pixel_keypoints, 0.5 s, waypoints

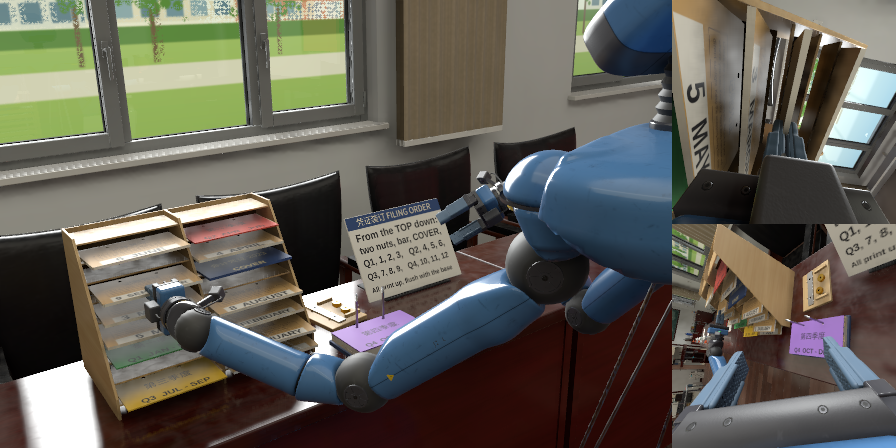R 266 10 1545, -84 52 17, 44 47 77, 94. L -377 140 1368, -56 -23 80, -3 -96 -29, 5. Base. Camera 1509, -3 -95 -30

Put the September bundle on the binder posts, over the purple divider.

R657465500 L378663426348624428350638427 B500500500
